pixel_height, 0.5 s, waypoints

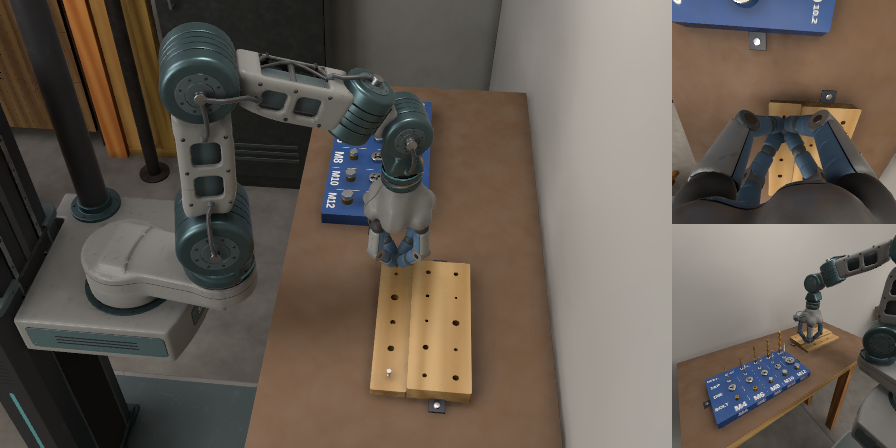R 82 918 839, 0 100 0, 67 0 -74, 6, tips 0 -12 157, 12 0 157, 0 13 157, -13 0 157. Base. Camera 980, -1 71 70, 100 2 0

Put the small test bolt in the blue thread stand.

R394206136500450500494t500507496i489500494m500488493r511500494
